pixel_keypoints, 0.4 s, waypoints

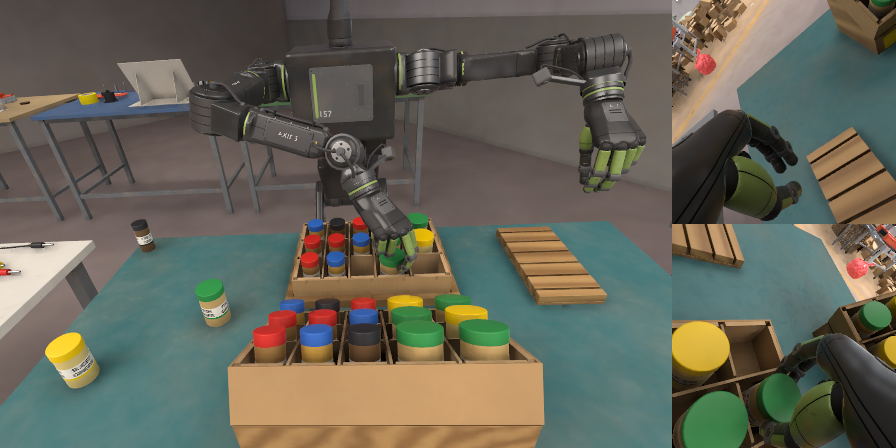R 109 66 731, 6 86 51, 67 35 -65, 45, tips 16 16 125, 24 76 125, 6 75 125, -10 42 56, -22 42 51. L 459 -77 674, 6 85 52, 5 -52 85, 15, tips 15 -32 124, 24 -62 126, 7 -62 125, -10 -41 66, -21 -39 59. Base. Camera 1317, -7 -85 -51

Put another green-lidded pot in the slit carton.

R556468501540538505569560496t500495500i500505500m500505500r500500500l500500500 L772336500747430496755441503t500500500i500499500m501500499r500500499l501500500 B500500500
